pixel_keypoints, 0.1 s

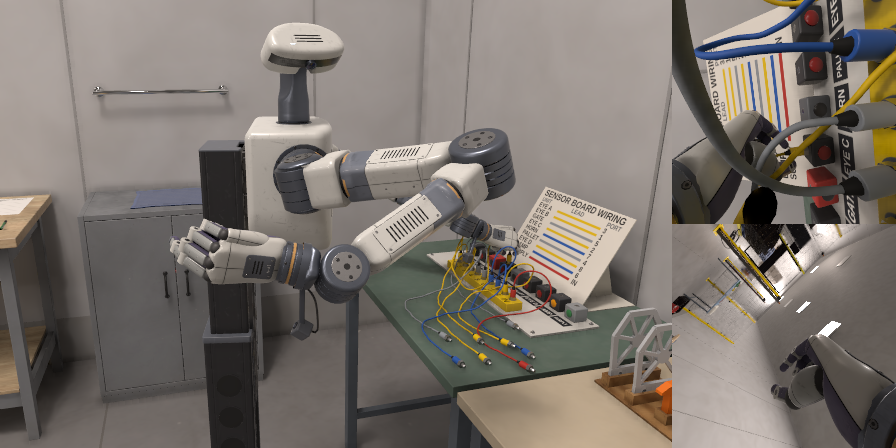R -209 23 816, -80 -40 45, -55 16 -82, 12, tips 15 28 125, 15 66 125, 6 44 74, -10 40 66, -22 39 59. L 559 92 1866, 40 39 83, -89 -4 45, 9, tips 15 -30 125, 15 -64 126, 7 -44 73, -10 -39 63, -22 -39 57. Base. Camera 710, 0 -96 -29

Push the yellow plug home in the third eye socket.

R413580499362520502342527497t500500500i500500500m500500500r500500500l500500500 L664518491664538493676538491t501504500i500497499m500500502r500500502l500500501 B500500500
